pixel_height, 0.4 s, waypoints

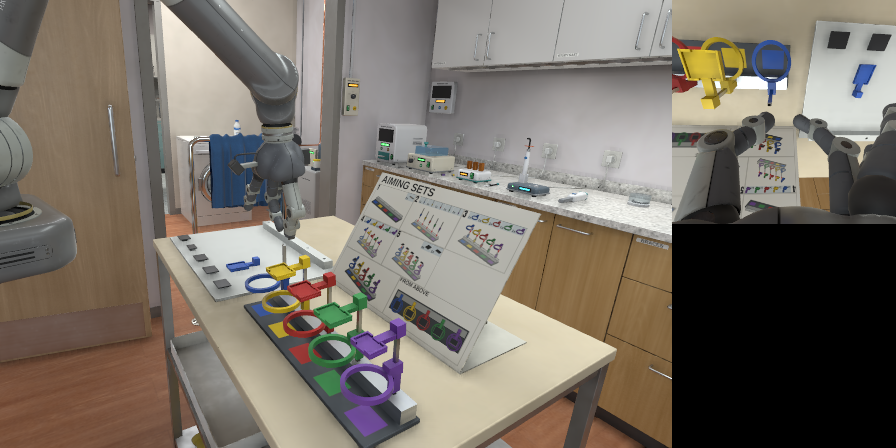R -96 251 804, 7 99 9, -54 -4 84, 24, tips 0 -25 176, 30 124 157, 0 23 178, -30 125 157. Base. Camera 431, 1 29 96, 100 -5 0

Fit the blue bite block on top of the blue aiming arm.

R264233117499500499501t500500500i500500500m500500500r500500500 B500500500
